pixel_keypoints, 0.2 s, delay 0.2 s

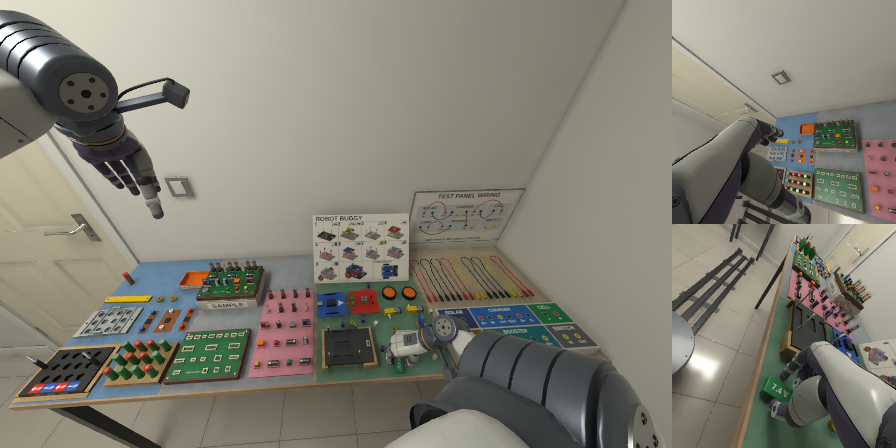R 199 439 709, -1 82 57, -99 -10 13, 17, tips 15 25 124, 15 70 125, 6 44 74, -10 40 66, -21 39 60. L -335 -47 413, 0 82 57, 61 46 -65, 96, tips 15 12 123, 21 -106 124, 4 -106 125, -13 -107 122, -28 -104 102. Base. Camera 787, 0 -82 -57

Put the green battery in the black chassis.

R568677502565706503556704501t500505500i500496500m500500500r500500500l500500500 L283358500 B500500500
